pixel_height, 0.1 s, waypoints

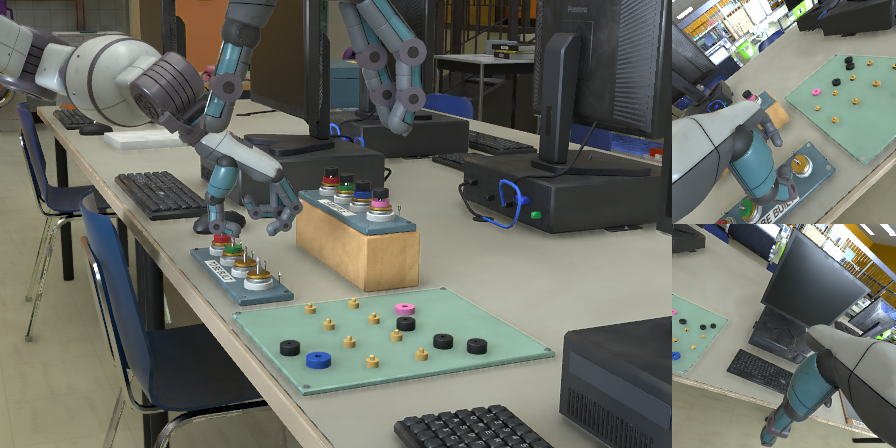R -22 86 750, 0 100 0, 98 0 20, 119, tips 21 -14 152, 30 130 154, 6 130 155. L -121 348 1379, 2 100 -1, -99 2 -17, 21, tips 24 -30 134, 25 -87 135, 9 -55 93. Base. Camera 428, 0 23 97, 100 -1 0

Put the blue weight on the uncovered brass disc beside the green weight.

R307109342500500500500 L258242079499500500501t500501499i500500500m500500500 B500500500
